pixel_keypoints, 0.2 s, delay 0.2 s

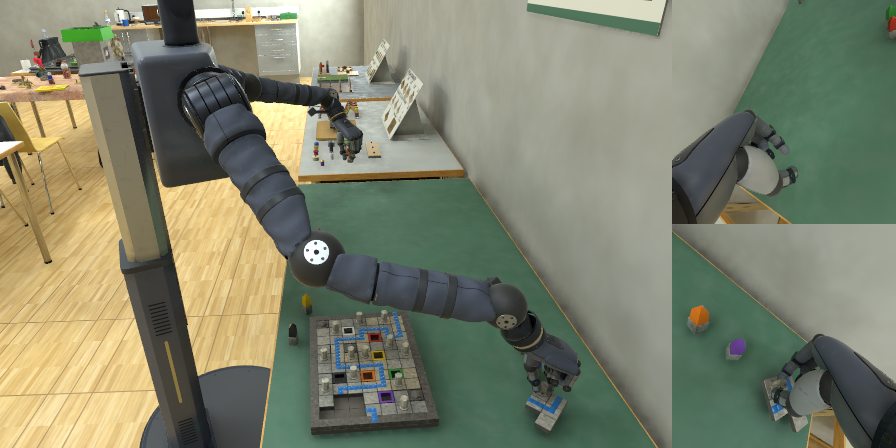R 380 294 891, 3 89 45, 100 -5 3, 2, tips 15 34 124, 16 58 125, 7 44 68, -10 40 60, -21 40 54. L 44 -237 1751, 3 89 45, -70 -30 65, 8, tips 15 -30 124, 15 -64 126, 6 -43 74, -10 -40 66, -21 -39 60. Base. Camera 732, -3 -89 -46

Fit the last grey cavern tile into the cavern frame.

R670631482657711485667712482t502517494i503484494m500500496r500501497l500501497 L510351500508399500514401500t500500500i500500500m500500500r500500500l500500500 B500500500
